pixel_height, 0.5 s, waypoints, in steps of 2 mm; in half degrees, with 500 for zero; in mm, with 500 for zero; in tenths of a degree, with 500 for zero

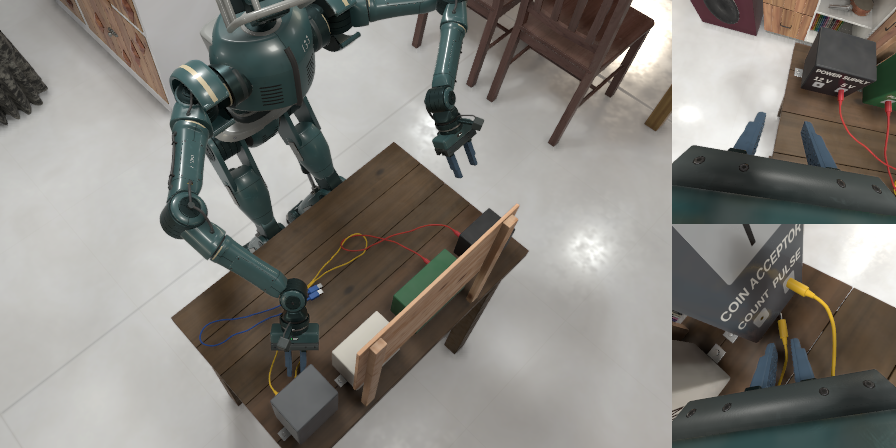R -92 1425 411, 0 80 -59, -100 0 -1, 20. L 351 1323 935, 41 80 -43, -73 0 -69, 50. Base. Camera 2246, 0 87 50, 100 0 0

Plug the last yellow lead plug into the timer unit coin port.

R295370408500500500480 L464166461 B500500500
